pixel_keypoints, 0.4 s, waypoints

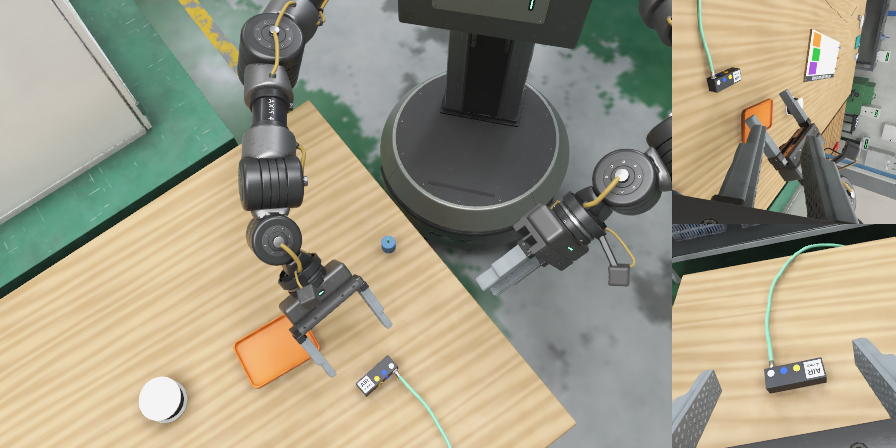R 31 181 983, 58 78 25, -76 62 -18, 100. L 209 78 869, -71 62 34, -58 -24 -78, 28. Camera 1934, -12 -39 -91

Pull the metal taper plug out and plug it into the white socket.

done
